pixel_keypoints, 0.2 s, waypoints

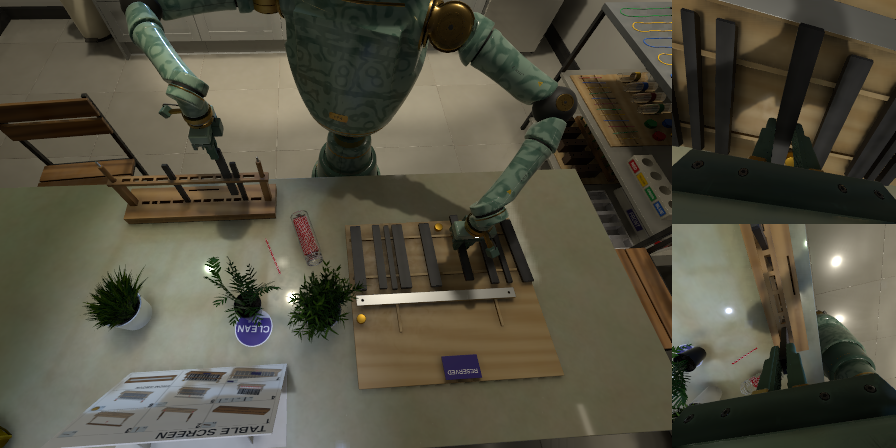R -337 -197 940, -3 49 87, -6 -87 49, 9. L 385 66 1042, -1 47 88, -100 5 -4, 23. Base. Camera 1013, 2 -48 -88

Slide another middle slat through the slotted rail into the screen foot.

R368354524380405524381397519 L638503500620531500626530500 B500500500
